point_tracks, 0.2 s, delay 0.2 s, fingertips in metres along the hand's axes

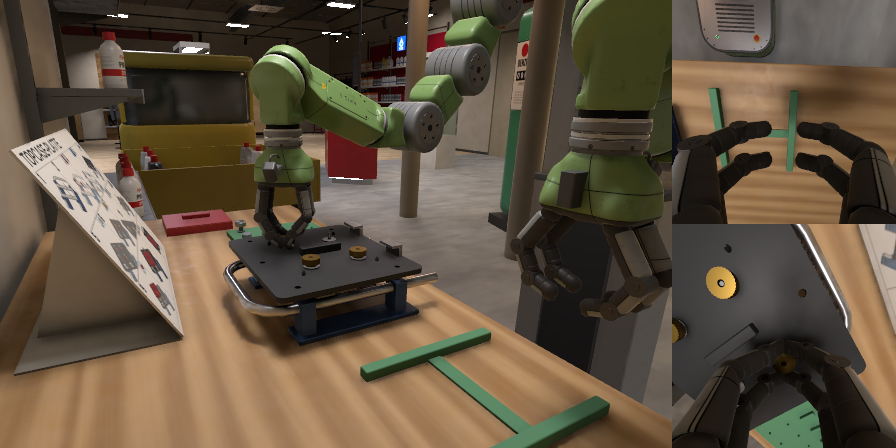R -83 22 706, 0 96 28, -99 -3 10, 0, tips 19 -4 145, 18 5 145, -18 4 145, -18 -3 145. L 239 79 414, 0 96 27, 47 24 -85, 24, tips 18 20 131, 18 -20 131, -18 -20 131, -18 20 130. Base. Camera 302, 0 -96 -28
0: (283.1, 164.4, 0.673)
1: (291.3, 236.2, 0.705)
2: (279.6, 235.8, 0.707)
3 thumb: (0.019, -0.004, 0.145)
4 index: (0.018, 0.005, 0.145)
5 middle: (-0.018, 0.004, 0.145)
6 ring: (-0.018, -0.003, 0.145)
10: (599.1, 182.7, 0.381)
11: (600.4, 312.9, 0.396)
12: (557.2, 294.6, 0.433)
13 thumb: (0.018, 0.020, 0.131)
14 index: (0.018, -0.020, 0.131)
15 middle: (-0.018, -0.020, 0.131)
16 ring: (-0.018, 0.020, 0.130)
base: (0.000, 0.000, 0.000)

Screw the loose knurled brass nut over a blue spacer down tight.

0: (283.1, 163.7, 0.673)
1: (296.2, 234.2, 0.712)
2: (274.5, 236.6, 0.699)
3 thumb: (0.018, -0.017, 0.146)
4 index: (0.018, 0.017, 0.147)
5 middle: (-0.018, 0.017, 0.147)
6 ring: (-0.018, -0.017, 0.147)
10: (599.2, 182.6, 0.381)
11: (600.6, 312.9, 0.395)
12: (557.4, 294.6, 0.433)
13 thumb: (0.018, 0.021, 0.130)
15 middle: (-0.018, -0.021, 0.130)
16 ring: (-0.018, 0.021, 0.130)
